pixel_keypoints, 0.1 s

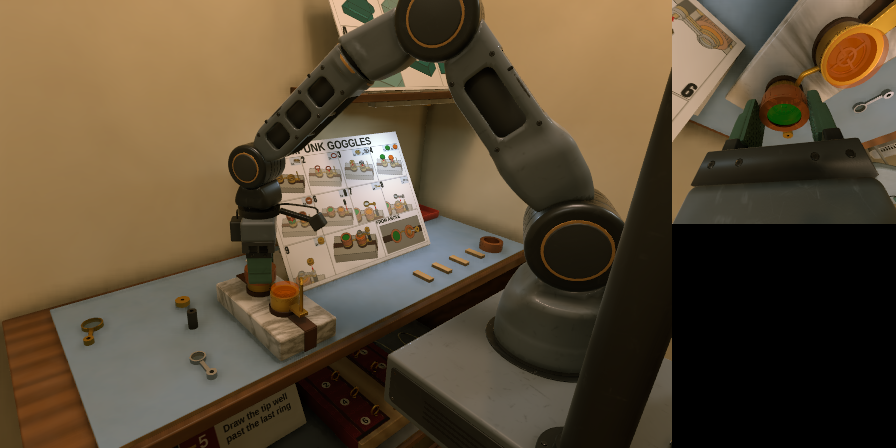R -132 77 750, -3 93 36, 10 36 -93, 54. Base. Camera 1291, 3 -93 -36

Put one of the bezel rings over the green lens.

R423469499434555489415576510 B500500500
